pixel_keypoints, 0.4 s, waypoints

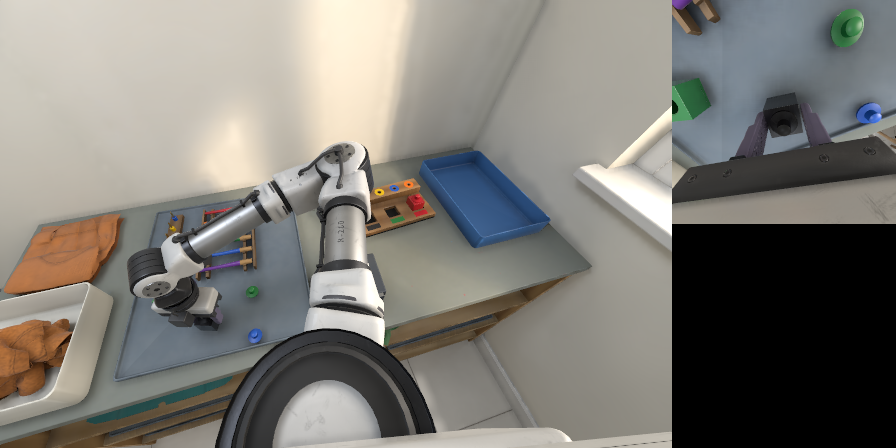R -301 219 600, 0 62 78, 100 2 -1, 44. Base. Camera 1462, 0 -63 -78

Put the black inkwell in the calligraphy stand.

R344603476364634479373634480
